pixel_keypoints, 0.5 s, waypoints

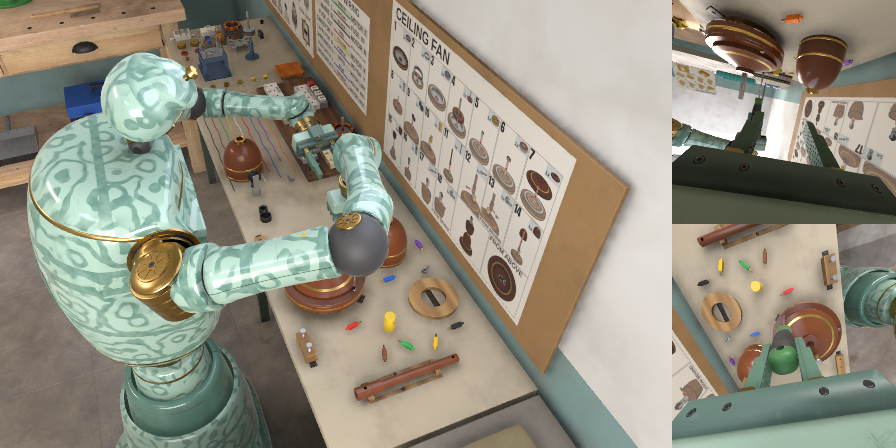R 42 24 1229, 1 74 68, -95 22 -23, 31. L -14 -138 1465, 43 81 -40, 89 -32 32, 55. Base. Camera 1103, -1 -72 -70

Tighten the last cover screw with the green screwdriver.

R519455502527527487512513514 L474365500 B500500500
